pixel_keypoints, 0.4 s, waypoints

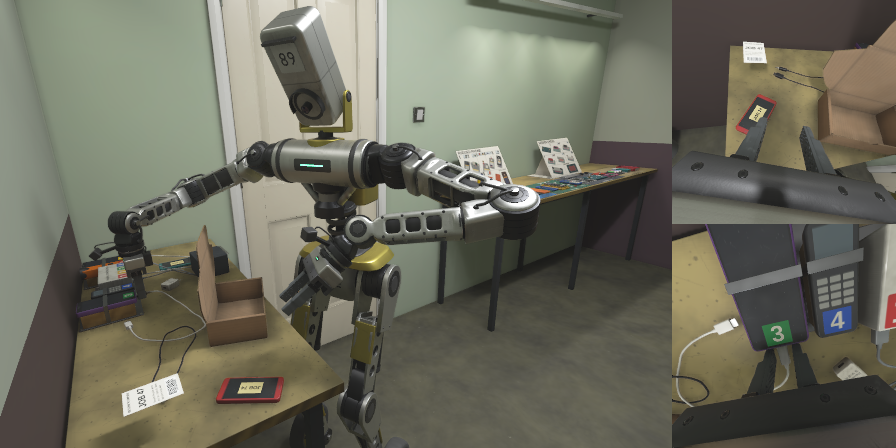R -555 194 1041, 4 95 31, -53 -24 81, 24. L -99 160 752, -73 69 4, -22 -28 93, 46. Base. Camera 523, -3 -96 -29

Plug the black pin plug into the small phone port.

R299533498309596498307588498 L493555500 B500500500
